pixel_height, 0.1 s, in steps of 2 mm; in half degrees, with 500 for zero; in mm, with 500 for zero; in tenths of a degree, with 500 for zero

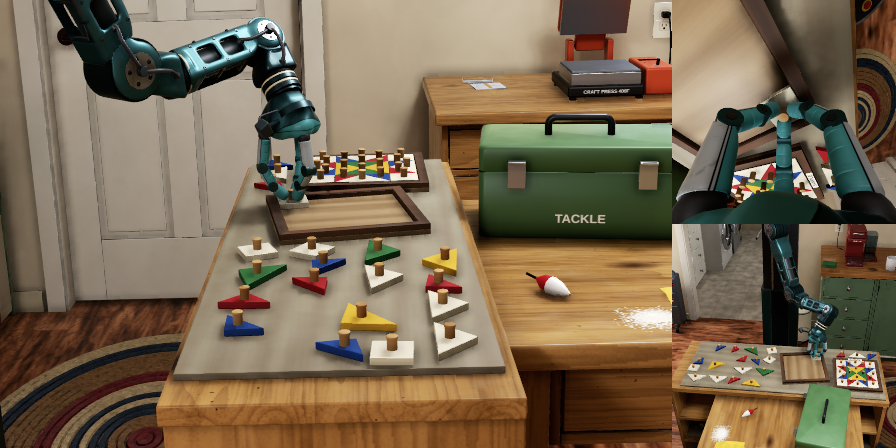R -87 465 1750, 0 100 0, -61 0 79, 11, tips 0 -15 152, 11 7 153, -11 7 153. Base. Camera 1407, -1 29 96, 100 3 0

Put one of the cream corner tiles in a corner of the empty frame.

R291189471500500500503t500499500i503502500m497502500 B500500500
